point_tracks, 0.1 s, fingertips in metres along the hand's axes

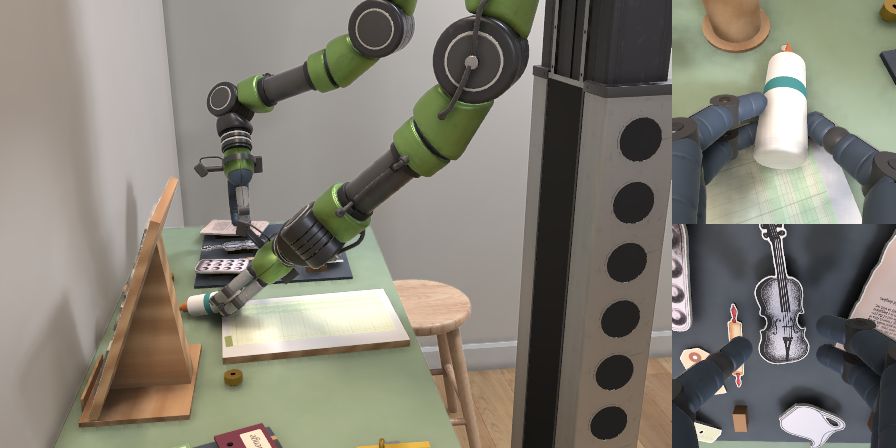R -187 -3 1455, 2 94 33, -22 -32 92, 44, tips 0 -31 145, 12 30 147, -12 30 147. L -179 121 1198, -73 57 37, 21 -32 92, 25, tips 0 22 145, 12 -20 147, -12 -21 147. Base. Camera 540, -2 -94 -33
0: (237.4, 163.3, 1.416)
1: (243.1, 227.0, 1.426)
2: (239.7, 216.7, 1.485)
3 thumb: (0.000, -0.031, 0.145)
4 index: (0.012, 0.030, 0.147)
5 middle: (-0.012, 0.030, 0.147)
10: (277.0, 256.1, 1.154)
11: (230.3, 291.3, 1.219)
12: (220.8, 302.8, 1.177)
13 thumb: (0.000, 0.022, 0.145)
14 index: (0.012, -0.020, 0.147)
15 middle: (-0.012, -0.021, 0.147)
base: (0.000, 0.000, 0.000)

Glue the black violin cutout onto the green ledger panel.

0: (237.2, 163.8, 1.416)
1: (243.0, 227.4, 1.426)
2: (239.5, 217.2, 1.485)
10: (277.1, 252.3, 1.152)
11: (228.8, 289.5, 1.210)
12: (222.4, 297.2, 1.182)
13 thumb: (0.000, 0.007, 0.140)
14 index: (0.012, -0.009, 0.143)
15 middle: (-0.012, -0.008, 0.143)
